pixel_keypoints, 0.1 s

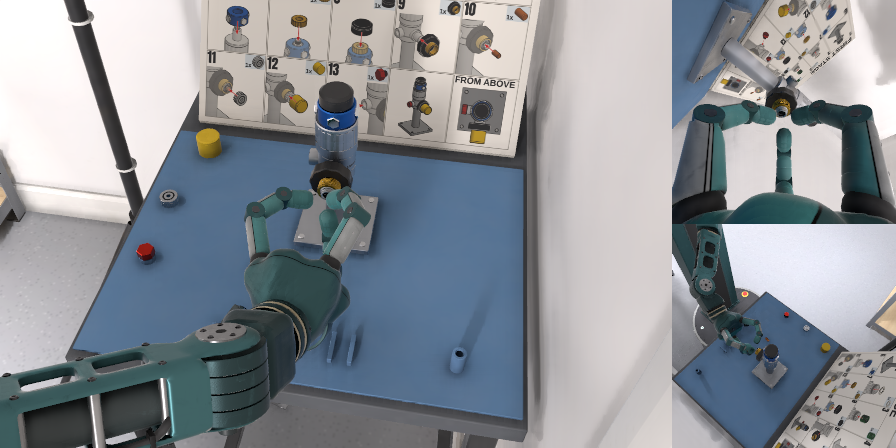R -11 -25 711, 23 -79 57, -27 -62 -74, 20, tips 0 -19 137, 16 9 137, -16 9 137. Base. Camera 613, -1 -67 -74

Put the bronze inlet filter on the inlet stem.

R431610506483483500480443491t500499500i501500500m499500500 B500500500
